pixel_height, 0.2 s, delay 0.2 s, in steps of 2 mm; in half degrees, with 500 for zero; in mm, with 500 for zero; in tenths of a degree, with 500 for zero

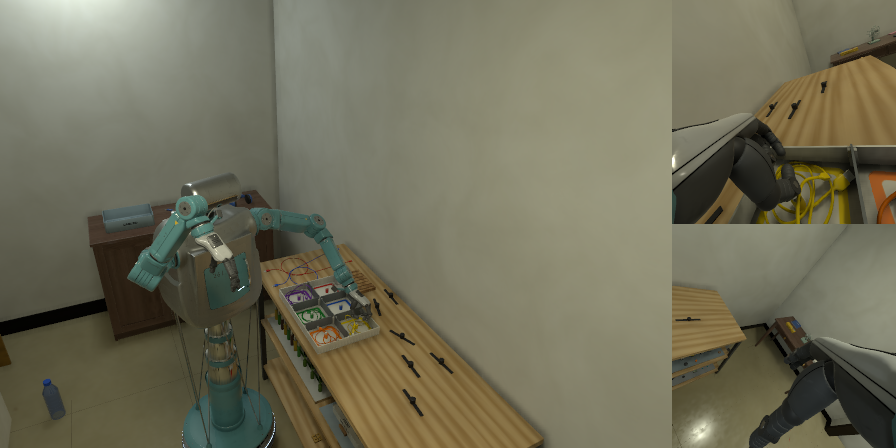R -305 767 1128, 0 100 0, 73 0 -68, 96, tips 15 -12 123, 21 106 124, 4 106 125. L 148 1342 1656, -2 93 -38, -89 16 43, 7, tips 18 -31 106, 18 -63 108, 7 -44 74. Base. Camera 1406, 1 46 89, 100 -3 0

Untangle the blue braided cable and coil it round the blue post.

R223277319t500500500 L360314047500500500501t500501500i500500500m500501500
